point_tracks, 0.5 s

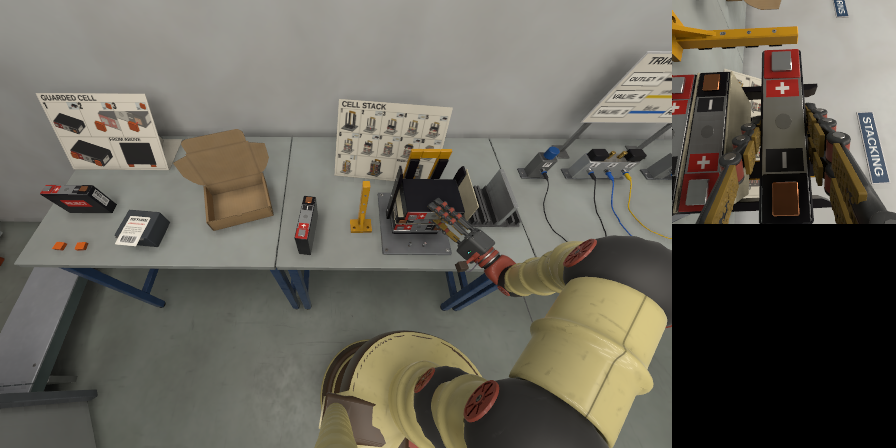R 301 -38 814, -62 -68 38, 1 -49 -87, 44. Base. Camera 896, 0 -50 -86
0: (465.3, 238.4, 0.768)
1: (430.2, 216.1, 0.842)
2: (437.1, 204.8, 0.786)
base: (0.000, 0.000, 0.000)

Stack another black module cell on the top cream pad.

0: (458.8, 245.8, 0.805)
1: (425.2, 224.8, 0.887)
2: (433.2, 211.9, 0.816)
